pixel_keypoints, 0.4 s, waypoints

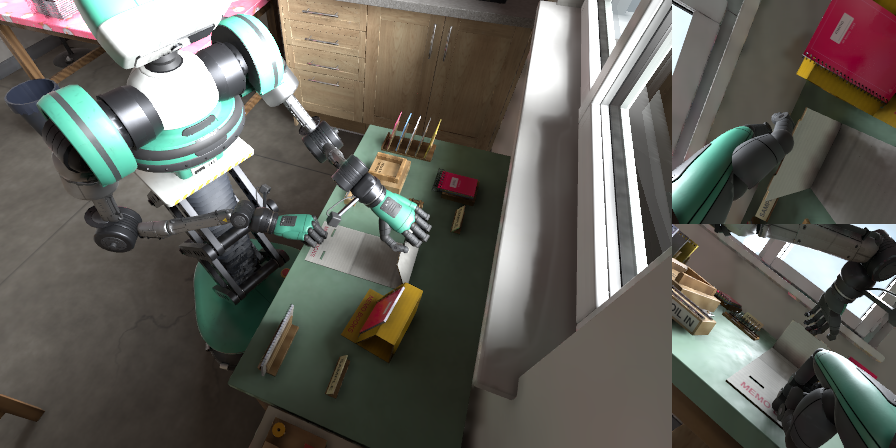R -39 44 1021, 58 56 60, 80 -26 -53, 0, tips 21 44 80, 19 42 122, 6 44 75, -10 40 66, -22 39 60. L 164 26 916, 34 39 86, -74 -45 50, 0, tips 55 -91 68, 23 -71 100, 5 -76 107, -13 -70 102, -31 -62 88. Base. Camera 843, -2 -62 -79

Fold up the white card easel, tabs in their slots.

R458488507482527506488524507t500500500i501495498m501500500r500500500l500500500 L579494483583521485591527485t501500501i500499501m500500500l500500500 B500500500
